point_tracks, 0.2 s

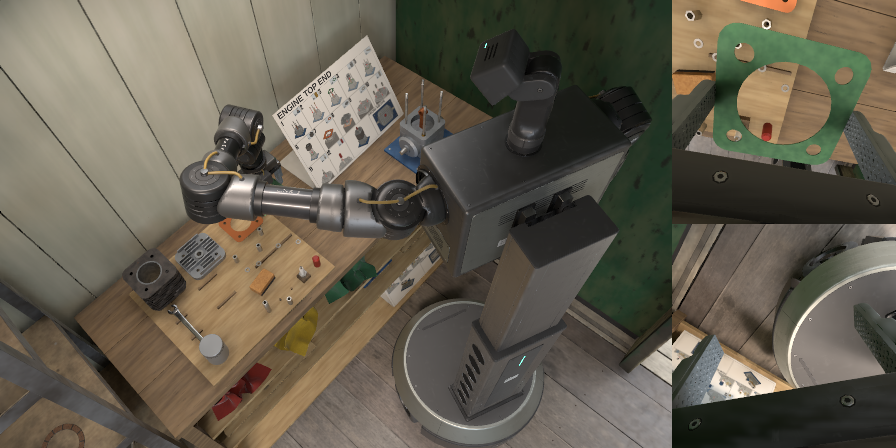R 715 153 1936, 9 52 85, 14 84 -52, 110. L -197 -85 1543, 8 51 86, 68 -65 32, 107. Base. Camera 2332, -9 -52 -85
0: (552.2, 251.0, 1.833)
1: (537.7, 251.2, 1.970)
2: (550.6, 284.6, 1.902)
10: (253.5, 165.4, 1.440)
11: (279.3, 177.1, 1.563)
12: (245.5, 206.7, 1.522)
base: (0.000, 0.000, 0.000)

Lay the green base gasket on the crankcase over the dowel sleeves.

0: (552.3, 251.1, 1.833)
1: (537.8, 251.2, 1.970)
2: (550.6, 284.7, 1.902)
10: (265.6, 143.9, 1.428)
11: (290.4, 157.8, 1.550)
12: (257.4, 186.4, 1.511)
